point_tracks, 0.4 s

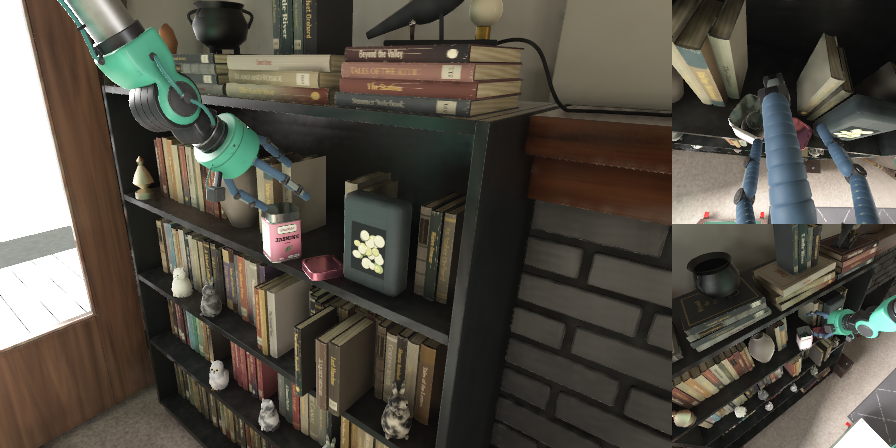R -103 -73 866, 52 37 77, 76 -61 -21, 106. Camera 715, 1 -93 -36
0: (244.8, 158.9, 0.773)
1: (262.4, 206.8, 0.879)
2: (307.5, 167.9, 0.852)

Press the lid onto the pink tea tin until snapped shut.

0: (245.0, 170.3, 0.765)
1: (270.2, 226.2, 0.848)
2: (312.4, 180.3, 0.829)
